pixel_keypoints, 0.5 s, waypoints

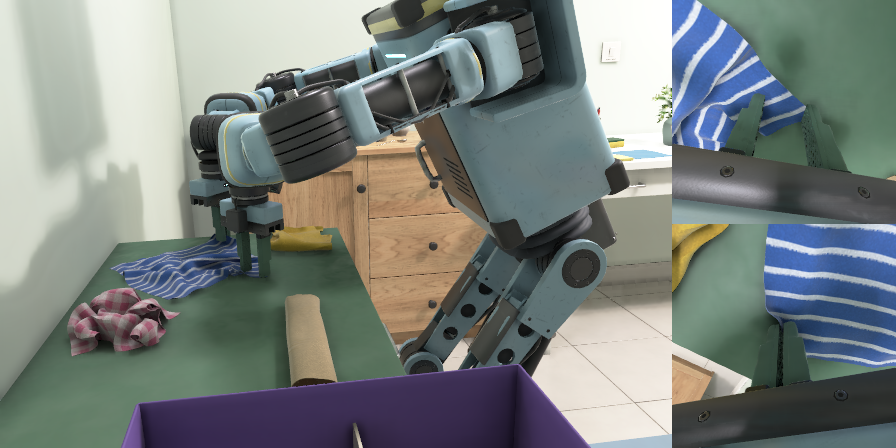R -231 21 1187, 3 96 28, -57 25 -78, 2. L -145 77 1037, 3 96 28, 79 15 -60, 36. Base. Camera 1153, -4 -96 -28

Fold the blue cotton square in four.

R382428500392511502382517498 L414468501429568502409560499 B500500500
